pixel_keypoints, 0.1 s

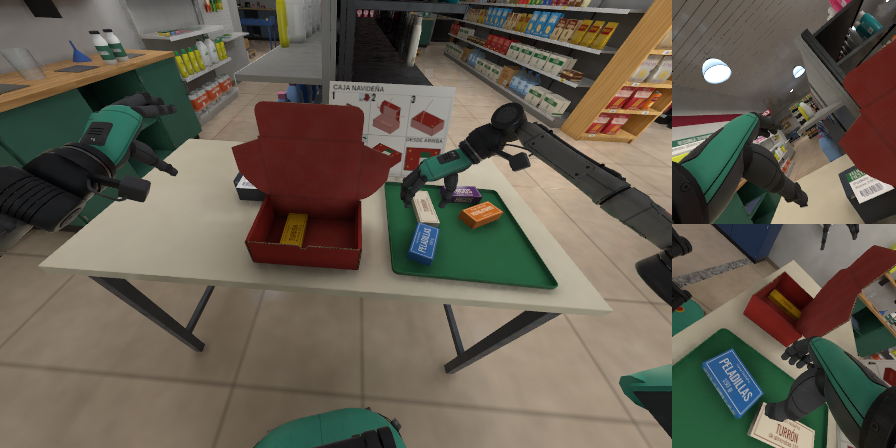R 223 -53 560, -4 70 72, -100 -5 0, 72, tips 15 3 125, 21 91 126, 4 91 125, -12 91 122, -28 92 108. L -323 -162 435, 5 -17 98, -6 98 17, 96, tips 15 12 123, 21 -106 124, 4 -106 125, -12 -107 122, -28 -104 102. Base. Camera 1266, 3 -70 -71

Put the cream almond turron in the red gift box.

R608396575610459564572456565t500500500i500499500m500500500r500499500l500501500 L268349501 B500500500
